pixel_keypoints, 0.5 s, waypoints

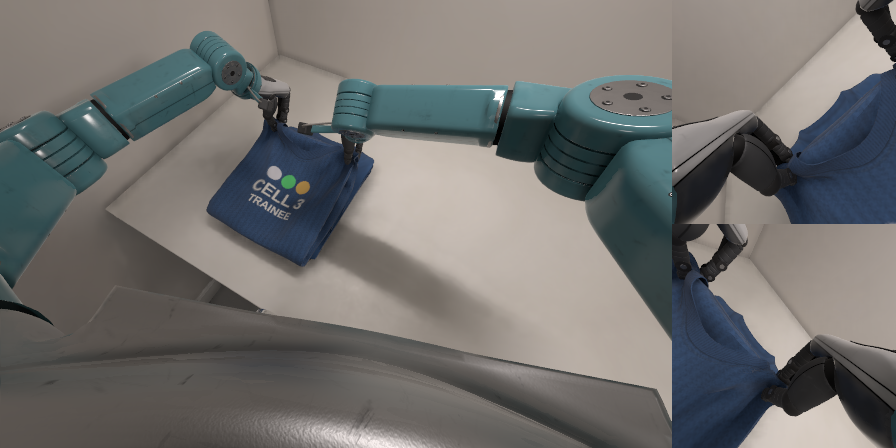R 41 -163 611, 0 49 87, 25 -84 48, 1, tips 24 28 124, 21 47 125, 5 41 122. L -136 -251 656, -2 49 87, -49 76 -43, 2, tips 8 -28 123, 21 -43 123, 3 -48 126. Base. Camera 586, 0 -46 -89

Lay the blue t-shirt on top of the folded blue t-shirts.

R525332564519398556520392550t495537484i496477486m500494496 L444286559450354553453349547t511463485i496520488m502514492 B500500500
